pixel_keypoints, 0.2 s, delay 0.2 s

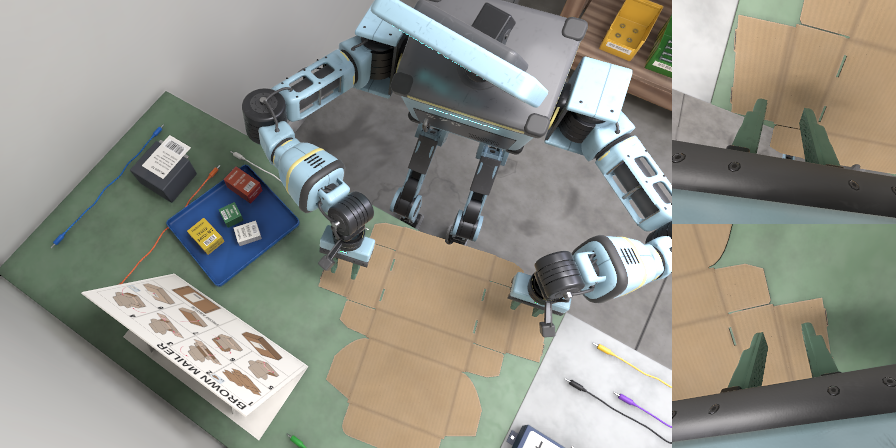R 19 108 1190, -5 62 79, -94 -30 17, 38. L 419 185 1131, 3 44 90, -94 -30 18, 37. Base. Camera 1232, -5 -41 -91

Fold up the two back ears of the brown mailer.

R499573498504602512496599507 L699665491677685488686689494 B500500500
